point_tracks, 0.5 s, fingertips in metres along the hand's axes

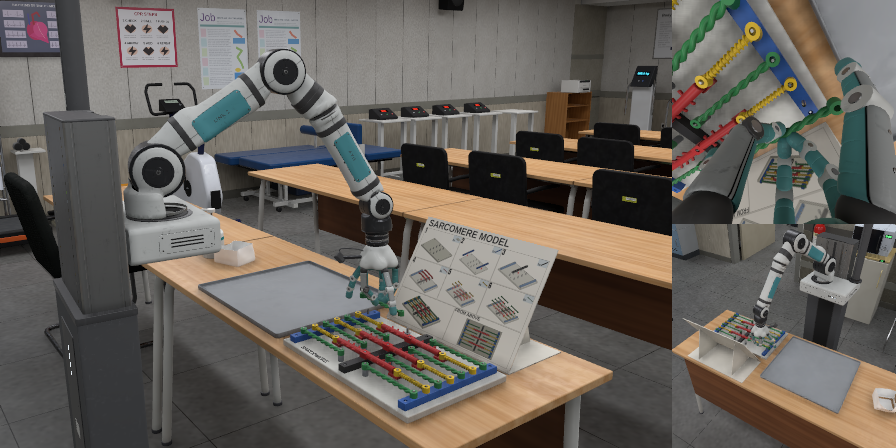R 112 197 1697, 4 98 20, 81 -15 57, 6, tips 0 -10 145, 89 -29 145, 6 10 145, -6 9 145, -90 -29 145. Base. Camera 1404, -1 -97 -24
0: (376.6, 254.1, 1.672)
1: (374.1, 299.9, 1.690)
2: (381.8, 297.7, 1.704)
3 thumb: (0.000, -0.010, 0.145)
4 index: (0.089, -0.029, 0.145)
5 middle: (0.006, 0.010, 0.145)
6 ring: (-0.006, 0.009, 0.145)
7 little: (-0.090, -0.029, 0.145)
base: (0.000, 0.000, 0.000)

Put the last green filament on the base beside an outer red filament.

0: (383.0, 263.2, 1.650)
1: (379.6, 309.9, 1.664)
2: (389.2, 307.1, 1.682)
3 thumb: (0.000, 0.016, 0.124)
4 index: (0.090, -0.029, 0.145)
5 middle: (-0.006, -0.011, 0.128)
6 ring: (0.006, -0.012, 0.127)
